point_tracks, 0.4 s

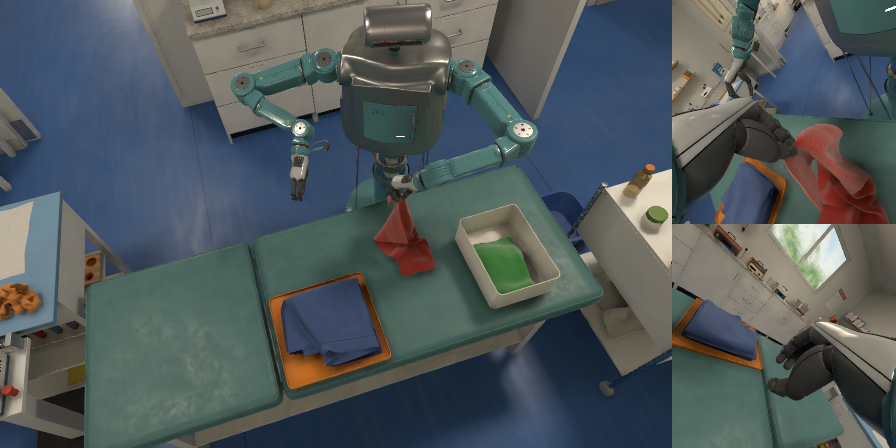R -125 -104 1616, -2 82 57, -22 55 -80, 26, tips 15 27 124, 21 67 126, 4 68 125. L 222 -92 1565, 2 53 85, 93 30 -21, 0, tips 16 -41 125, 21 -54 127, 4 -54 126. Base. Camera 2253, -7 -54 -84
0: (298.7, 163.0, 1.547)
1: (301.5, 190.2, 1.634)
2: (297.8, 196.8, 1.597)
3: (0.015, 0.027, 0.124)
4: (0.021, 0.067, 0.126)
5: (0.004, 0.068, 0.125)
10: (403.6, 174.3, 1.464)
11: (402.8, 197.0, 1.563)
12: (397.2, 195.3, 1.567)
13: (0.016, -0.041, 0.125)
14: (0.021, -0.054, 0.127)
15: (0.004, -0.054, 0.126)
base: (0.000, 0.000, 0.000)

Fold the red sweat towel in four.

0: (298.7, 163.1, 1.547)
1: (301.5, 190.3, 1.634)
2: (297.9, 196.8, 1.597)
3: (0.015, 0.026, 0.124)
4: (0.021, 0.067, 0.125)
10: (400.3, 174.2, 1.504)
11: (399.8, 196.4, 1.604)
12: (394.4, 194.5, 1.609)
13: (0.019, -0.075, 0.107)
14: (0.019, -0.029, 0.115)
15: (0.005, -0.042, 0.120)
